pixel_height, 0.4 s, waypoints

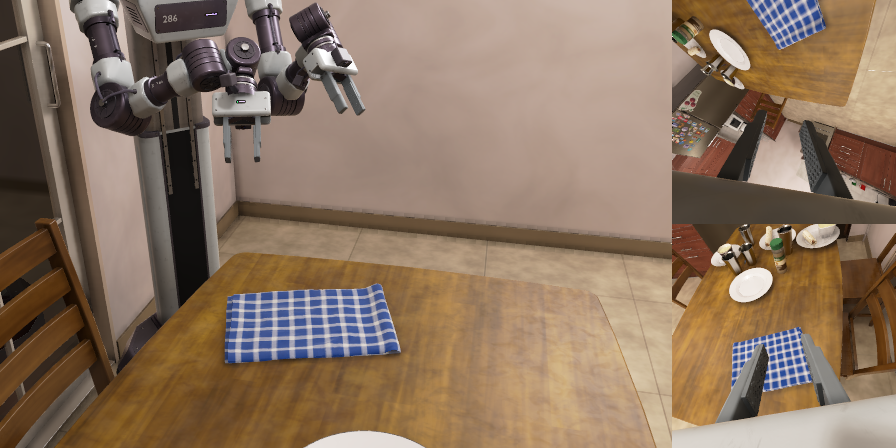R -177 488 1258, 6 64 -76, -100 0 -8, 43. L 33 440 1407, 39 64 -66, 68 28 67, 44. Camera 813, 0 44 90, 100 0 0

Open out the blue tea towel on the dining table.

R245206226 L351156274500500500500
